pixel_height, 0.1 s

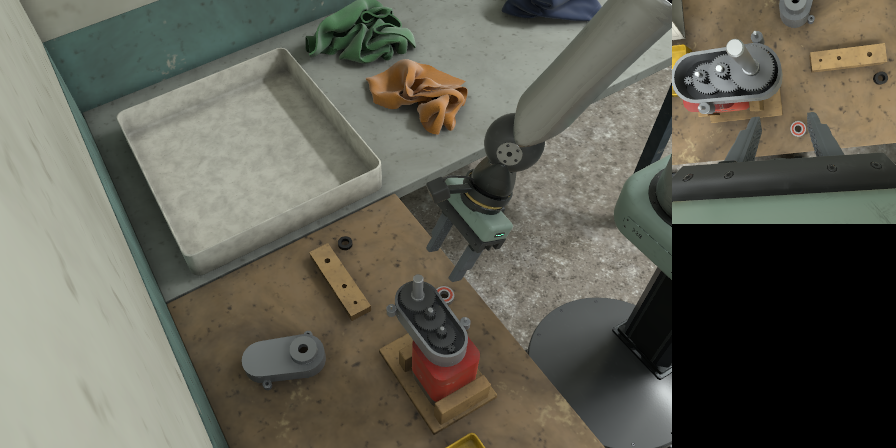R 99 817 555, -37 91 -19, -45 0 89, 53. Camera 987, -7 79 61, 100 9 0

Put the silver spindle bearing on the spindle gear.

R447262143500501501500
